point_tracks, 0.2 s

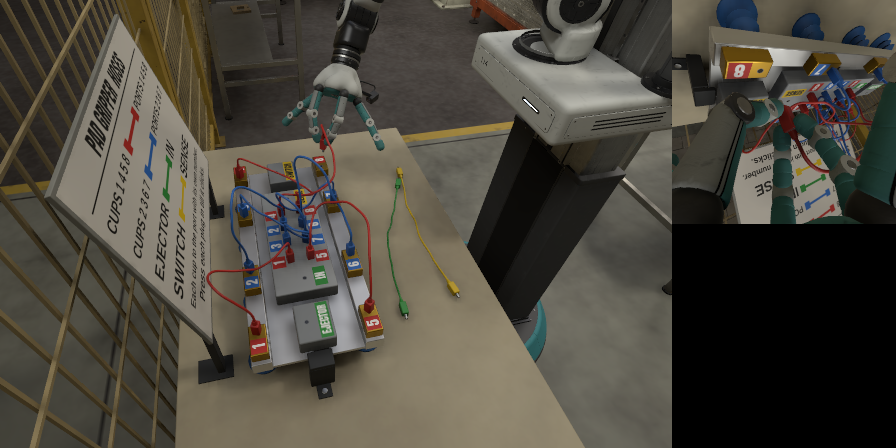R -23 -184 864, -26 95 14, -27 7 -96, 16, tips 0 -15 147, 113 -37 129, 11 12 147, -11 12 148, -113 -36 129. Base. Camera 668, 1 -69 -73
0: (339.3, 80.4, 0.847)
1: (326.8, 137.9, 0.881)
2: (321.9, 135.7, 0.847)
3: (0.000, -0.015, 0.147)
4: (0.113, -0.037, 0.129)
5: (0.011, 0.012, 0.147)
6: (-0.011, 0.012, 0.148)
7: (-0.113, -0.036, 0.129)
base: (0.000, 0.000, 0.000)

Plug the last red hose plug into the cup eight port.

0: (337.0, 90.1, 0.870)
1: (324.5, 145.9, 0.905)
2: (319.2, 143.4, 0.865)
4: (0.112, -0.037, 0.129)
5: (-0.020, 0.005, 0.130)
6: (0.020, 0.007, 0.132)
